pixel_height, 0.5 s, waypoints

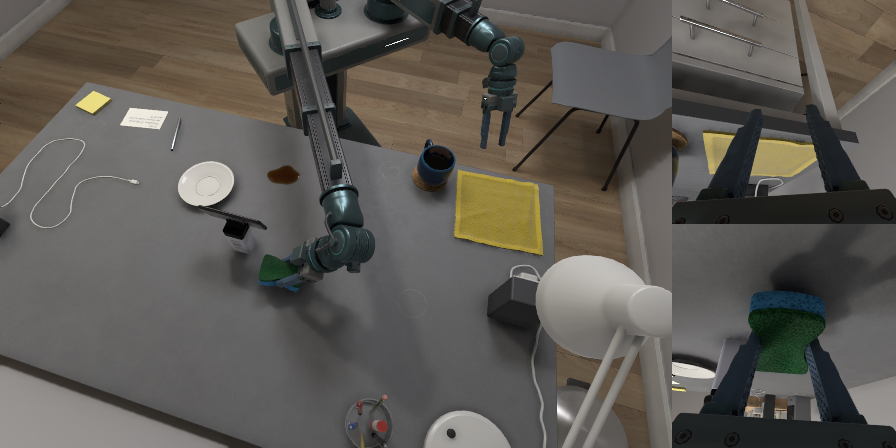R -115 748 290, -60 79 9, -14 0 -99, 43. L 454 765 692, 9 86 -49, 98 0 18, 45. Camera 796, 0 87 49, 100 0 0

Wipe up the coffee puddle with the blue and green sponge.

R288222046499522499498 L492142031500500500500
